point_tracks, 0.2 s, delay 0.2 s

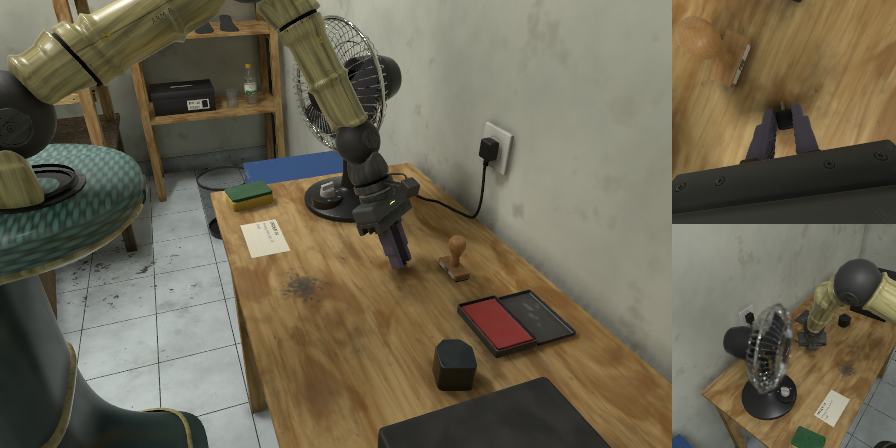R 116 62 876, 35 90 25, -58 42 -70, 20. Camera 533, 0 -86 -52
0: (377.2, 196.3, 0.847)
1: (404.6, 252.1, 0.890)
2: (393.8, 262.4, 0.862)

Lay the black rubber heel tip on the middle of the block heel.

0: (385.2, 183.5, 0.760)
1: (414.3, 243.0, 0.812)
2: (408.8, 253.9, 0.784)
